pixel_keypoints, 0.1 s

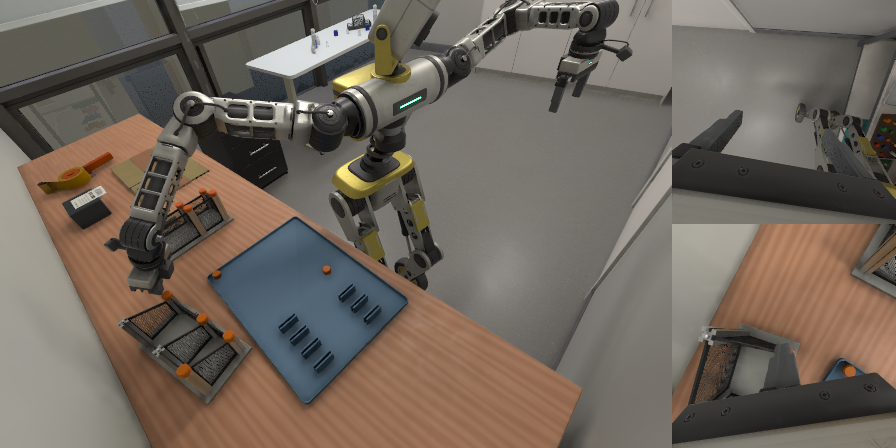R -446 164 802, -22 68 70, 3 -71 71, 0. L 659 -356 917, 14 70 70, -80 49 -34, 110. Base. Camera 1551, -13 -70 -70

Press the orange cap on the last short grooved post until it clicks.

R314555506322603505325593505
